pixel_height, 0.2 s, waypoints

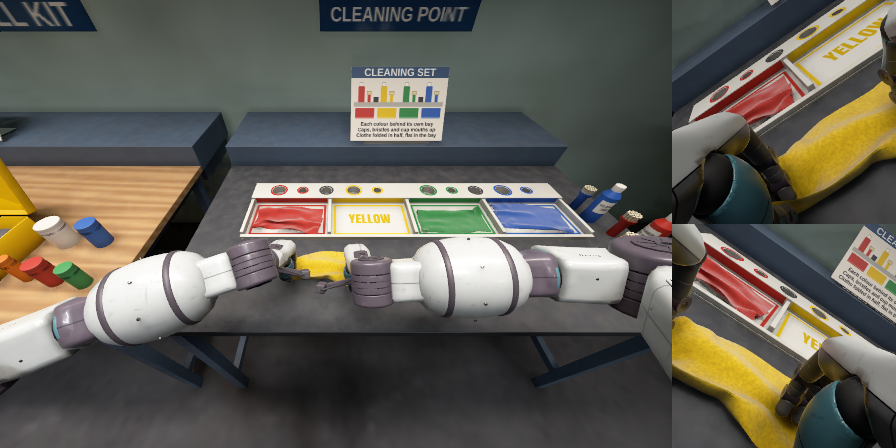R 48 608 379, 0 99 11, 1 -11 99, 36, tips 22 30 153, 30 86 155, 6 86 154. L -137 607 384, 0 100 0, 0 0 -100, 0, tips 22 -50 151, 30 -70 154, 6 -69 153. Base. Head 0 46. Camera 635, 0 72 70, 100 0 0

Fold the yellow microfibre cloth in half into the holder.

R352276023500500500499t500500500i500499500m500499500 L288274028500499501500t502487495i500511496m500505498 B500499500 E500500
